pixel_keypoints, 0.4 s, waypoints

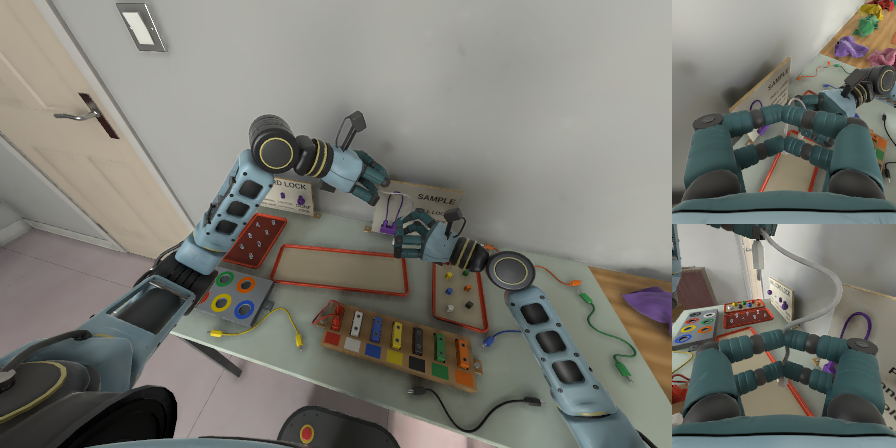R 128 5 507, -78 -34 52, 61 -56 56, 0, tips 19 -4 108, 19 6 108, -19 4 108, -19 -6 108. L 92 -84 445, 83 15 53, 32 66 -68, 0, tips 19 3 109, 19 -6 111, -19 -5 110, -19 6 110. Base. Camera 513, 0 -70 -71

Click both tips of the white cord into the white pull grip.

R624544446563516471567508471t500506496i500491494m500492494r500508494 L492474665545490597542478603t500486488i500521479m500520480r500480480
